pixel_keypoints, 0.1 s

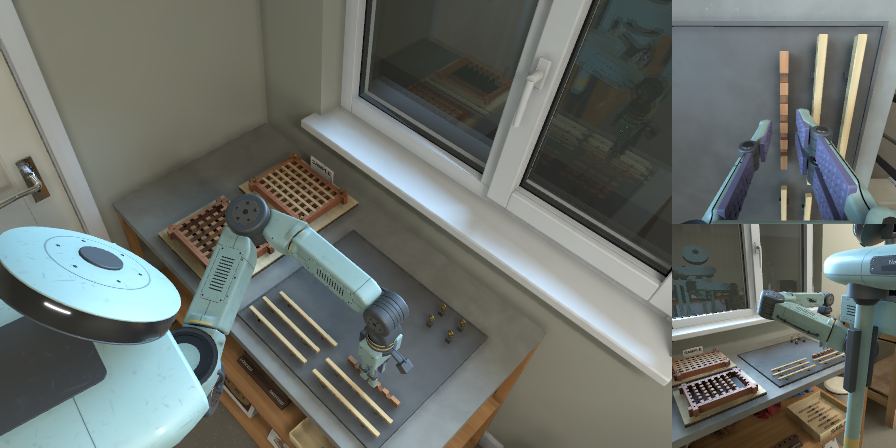R 90 340 1284, -4 66 75, -72 50 -48, 27. Base. Camera 1250, 4 -66 -75

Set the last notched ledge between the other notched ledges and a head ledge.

R543680502 B500500500
